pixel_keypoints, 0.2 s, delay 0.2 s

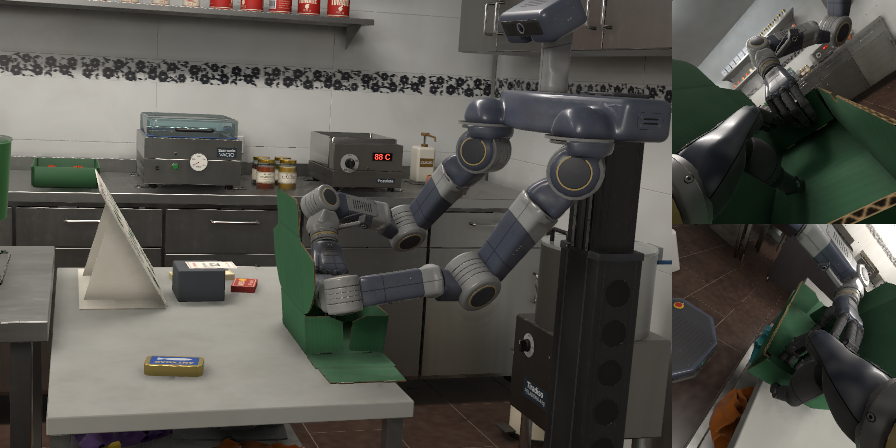R -4 176 2073, -5 98 17, 25 18 -95, 40, tips 15 22 125, 21 76 125, 4 78 126, -12 72 122, -28 70 109. L -31 188 1965, -20 68 71, 16 73 -66, 96, tips 16 6 123, 21 -106 124, 4 -106 125, -13 -107 122, -28 -104 102. Base. Camera 544, 5 -99 -16

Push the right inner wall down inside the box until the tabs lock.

R500550500494623501500635504t500508500i500500500m500500500r500500500l500492500 L495581501488669501480603501t502503499i500500500m500500500r500499500 B500500500
